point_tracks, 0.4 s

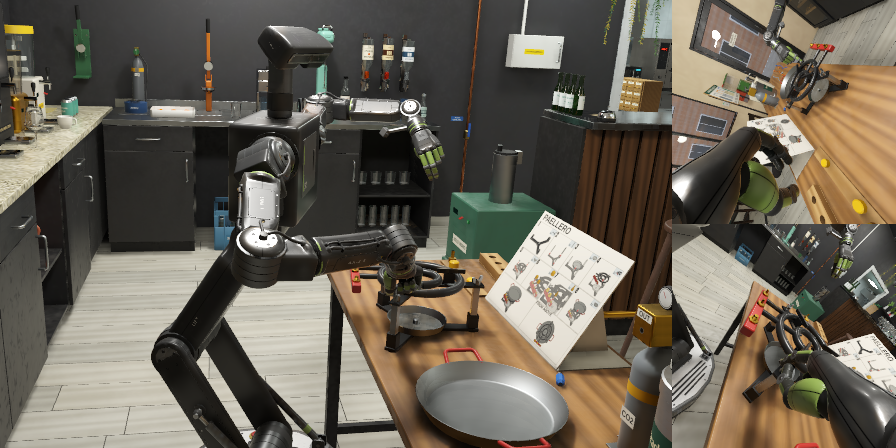R 137 182 1507, 3 93 38, 21 -37 90, 0, tips 33 78 94, 32 106 123, 5 40 64, -10 38 58, -22 38 54. L 296 -153 2060, 37 91 17, 1 -19 98, 26, tips 16 -26 125, 24 -67 125, 6 -67 125, -10 -40 66, -21 -39 60. Base. Camera 734, 5 -96 -28
0: (395.6, 255.5, 1.462)
1: (394.9, 305.9, 1.498)
2: (396.1, 301.7, 1.516)
3: (0.033, 0.078, 0.094)
4: (0.032, 0.106, 0.123)
5: (0.005, 0.040, 0.064)
6: (-0.010, 0.038, 0.058)
7: (-0.022, 0.038, 0.054)
10: (417.2, 137.0, 2.039)
11: (430.0, 172.5, 2.082)
12: (431.9, 174.2, 2.037)
13: (0.016, -0.026, 0.125)
14: (0.024, -0.067, 0.125)
15: (0.006, -0.067, 0.125)
16: (-0.010, -0.040, 0.066)
17: (-0.021, -0.039, 0.060)
base: (0.000, 0.000, 0.000)

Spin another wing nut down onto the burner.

0: (403.4, 244.6, 1.441)
1: (402.8, 296.0, 1.477)
2: (403.9, 291.8, 1.495)
4: (0.031, 0.113, 0.120)
5: (0.005, 0.040, 0.065)
7: (-0.022, 0.037, 0.055)
10: (417.4, 137.1, 2.040)
11: (430.1, 172.6, 2.083)
12: (432.0, 174.3, 2.037)
13: (0.015, -0.025, 0.124)
14: (0.024, -0.068, 0.125)
15: (0.006, -0.068, 0.126)
16: (-0.010, -0.041, 0.065)
